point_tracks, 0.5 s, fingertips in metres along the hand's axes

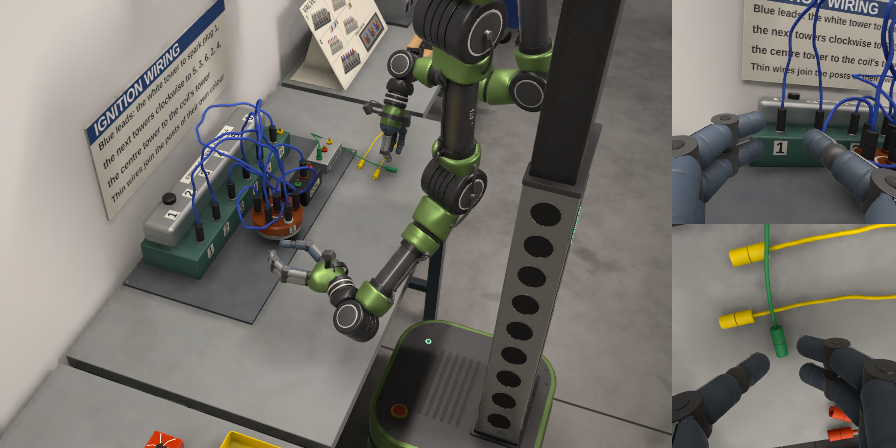R 146 -188 2205, 2 71 70, 44 -64 63, 20, tips 0 -19 146, 12 18 147, -12 18 147. L -120 60 1818, -87 -43 24, 47 -60 64, 28, tips 0 23 146, 12 -22 147, -12 -22 147. Base. Camera 1420, 0 -73 -68
0: (392.1, 114.6, 2.120)
1: (387.5, 155.8, 2.192)
2: (393.7, 146.8, 2.218)
3 thumb: (0.000, -0.019, 0.146)
4 index: (0.012, 0.018, 0.147)
5 middle: (-0.012, 0.018, 0.147)
10: (327.8, 275.5, 1.790)
11: (285.2, 243.9, 1.834)
12: (273.8, 257.6, 1.803)
13 thumb: (0.000, 0.023, 0.146)
14 index: (0.012, -0.022, 0.147)
15 middle: (-0.012, -0.022, 0.147)
base: (0.000, 0.000, 0.000)

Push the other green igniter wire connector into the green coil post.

0: (389.3, 124.9, 2.139)
1: (385.6, 165.4, 2.211)
2: (390.0, 155.9, 2.237)
10: (327.7, 275.7, 1.790)
11: (285.1, 244.1, 1.834)
12: (273.7, 257.7, 1.803)
14 index: (0.012, -0.021, 0.146)
